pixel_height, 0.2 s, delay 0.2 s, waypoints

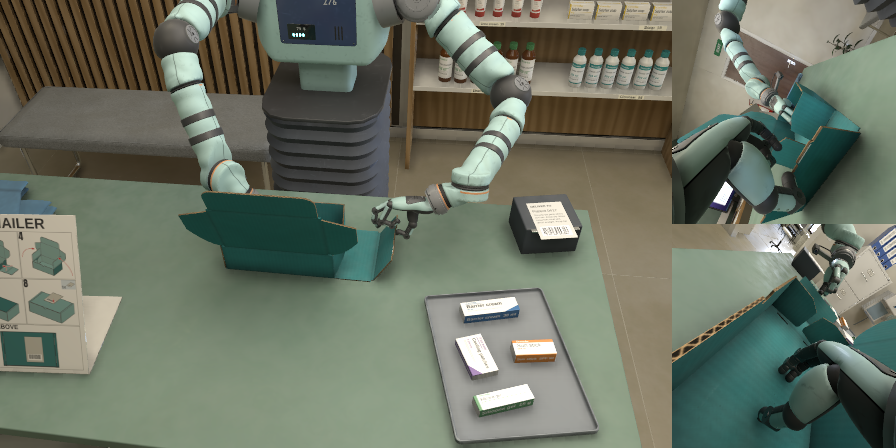R -169 952 1007, -1 100 -4, 97 -1 -25, 45, tips 13 12 104, 18 69 105, 3 68 105. L 74 904 977, -45 86 -24, 89 43 -14, 19, tips 12 -20 87, 13 -66 92, 5 -37 62. Base. Camera 967, -3 67 75, 100 4 0

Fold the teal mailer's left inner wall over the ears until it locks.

R277246002500499499485t504512499i499501501m500500500 L395238050501500501509t505508504i499499500m500500499 B500500500
